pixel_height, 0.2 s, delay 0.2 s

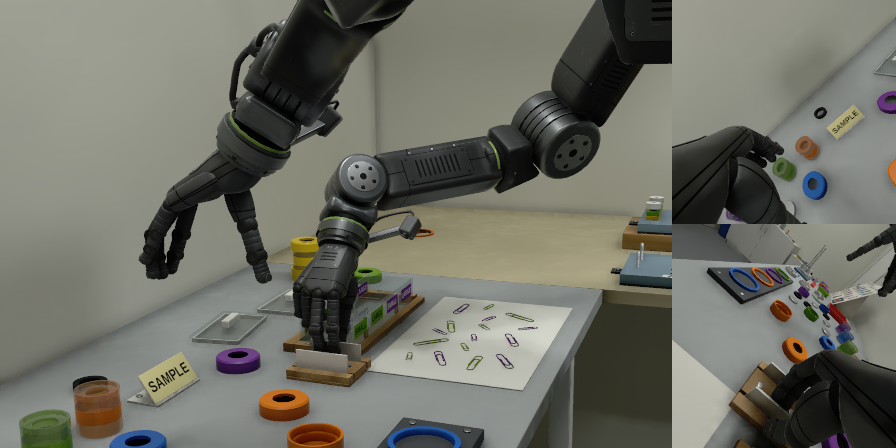R -10 356 1045, -2 100 -4, -40 -4 -91, 17, tips 13 25 105, 20 54 105, 5 54 105, -9 34 55, -18 33 50. L -117 203 812, 0 100 0, 92 0 -39, 81, tips 13 10 103, 18 -89 104, 3 -90 105, -11 -90 102, -24 -88 86. Camera 385, -1 20 98, 100 3 0

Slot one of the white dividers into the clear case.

R334342029500500500485t500509500i500492500m500492500r500500500l500500500 L213268182500500500500
